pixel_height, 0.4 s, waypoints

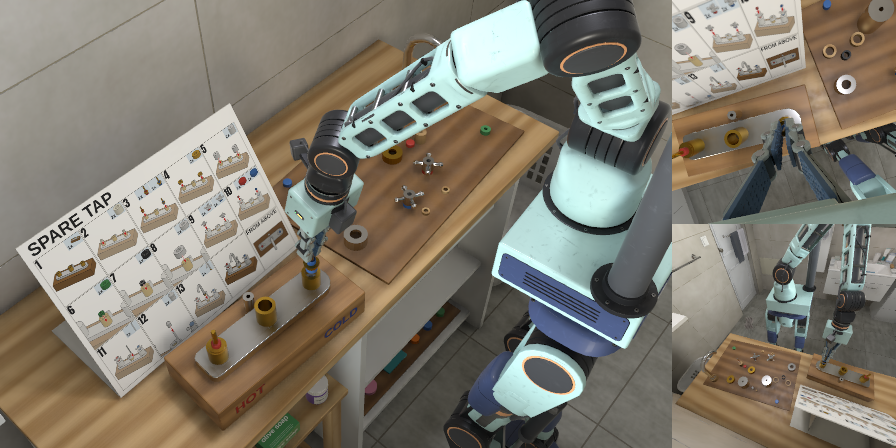R -49 956 759, -17 97 17, 71 0 70, 7. Base. Camera 1126, -1 76 65, 100 1 0

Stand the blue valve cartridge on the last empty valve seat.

R308248168500500500494 B500500500
